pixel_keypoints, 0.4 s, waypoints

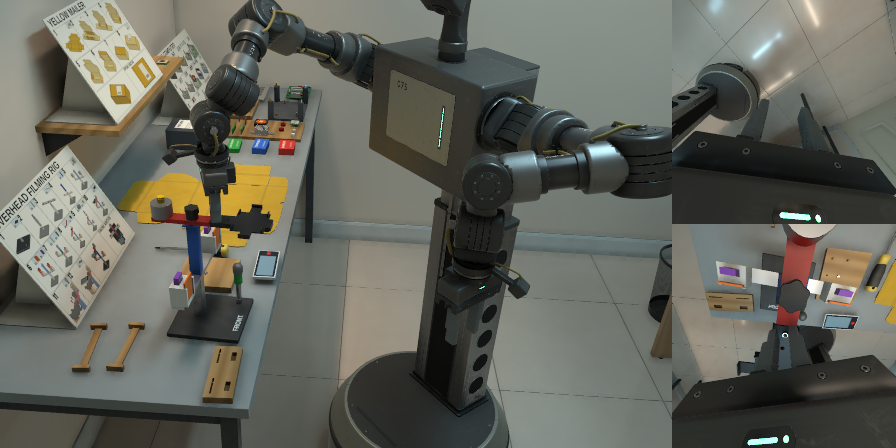R -257 -21 1441, -4 86 50, -26 -49 83, 15. L 220 186 1179, -4 86 51, -79 29 -55, 42. Base. Camera 1002, 4 -86 -50

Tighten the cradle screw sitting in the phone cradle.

R376408500387486507373482493 L634573500
